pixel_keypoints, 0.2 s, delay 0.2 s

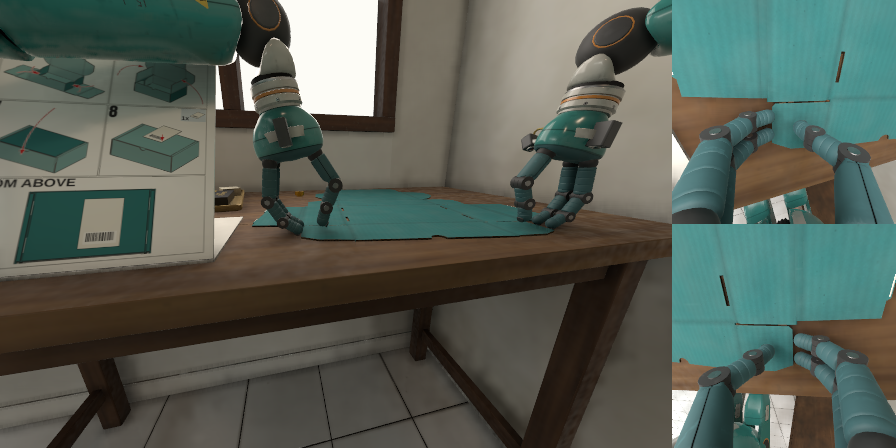R 317 -15 354, -22 94 25, 97 19 14, 21, tips 0 -19 145, 12 19 147, -12 19 147. L -39 -7 328, 21 93 28, 97 -22 0, 20, tips 0 19 145, 12 -18 147, -12 -18 147. Base. Head -18 16. Camera 103, 0 -96 -27

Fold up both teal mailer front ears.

R732371505683483501708491503t500500500i500501501m500501501 L453366502490488501460498501t500500500i500499500m500499500 B500500500
